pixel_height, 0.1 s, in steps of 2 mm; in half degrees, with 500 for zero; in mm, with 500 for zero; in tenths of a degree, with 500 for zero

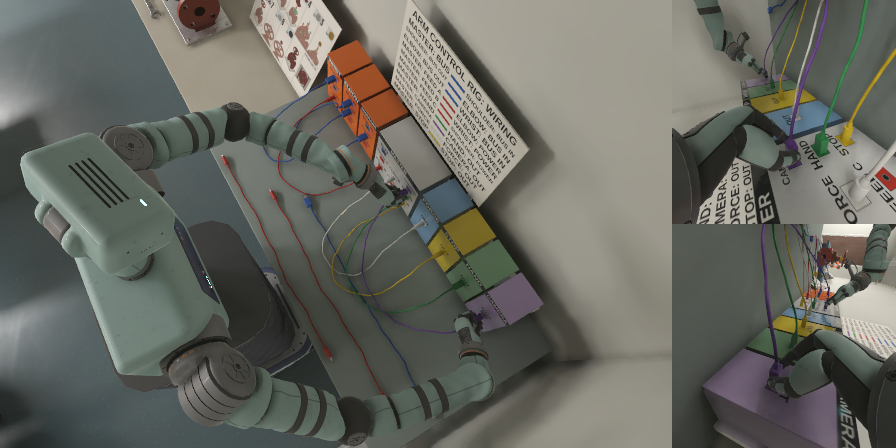R 363 1145 131, 65 64 41, -54 1 84, 6, tips 13 26 104, 14 50 105, 5 38 53. L 177 1098 457, 67 65 36, -47 0 88, 4, tips 14 -28 105, 14 -53 105, 5 -38 53. Base. Camera 2058, 1 95 32, 100 -1 0

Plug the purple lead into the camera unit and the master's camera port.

R476318457500500500494t501511497i501490497m500500500 L399192480500500500496t500490497i500510497m500500500 B500500500
